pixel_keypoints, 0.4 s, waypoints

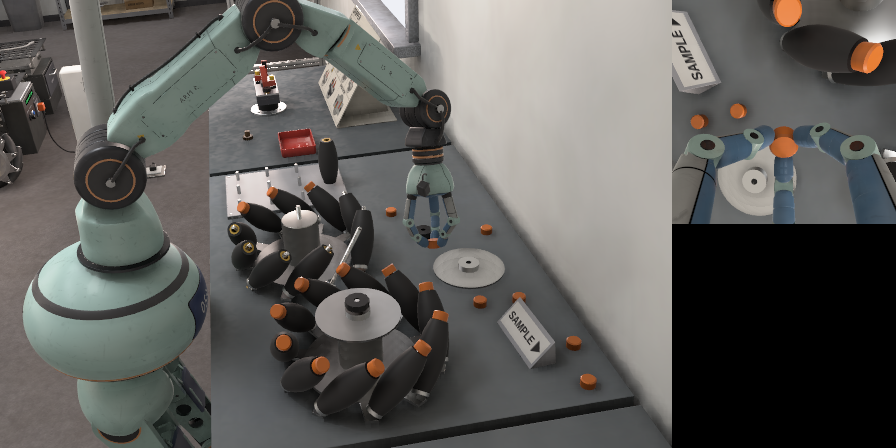R 189 29 1426, 9 98 20, -71 -8 70, 20, tips 0 -18 146, 15 9 145, -16 9 146. Base. Camera 895, -7 -86 -51

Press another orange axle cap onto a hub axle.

R550382604554465583547467578t500514493i483490490m517489490 B500500500
